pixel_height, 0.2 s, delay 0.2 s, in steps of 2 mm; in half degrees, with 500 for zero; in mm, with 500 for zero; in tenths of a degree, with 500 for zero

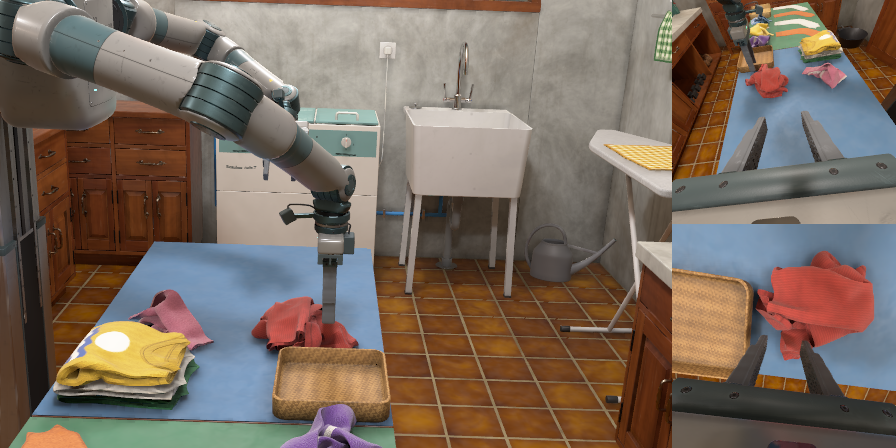R 6 610 1394, 0 100 0, 0 0 100, 53. L -123 450 1843, 0 57 -82, -100 0 0, 56. Base. Camera 1476, 1 30 95, 100 -3 0

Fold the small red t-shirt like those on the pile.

R327329412500499500495 L279173513 B500500500
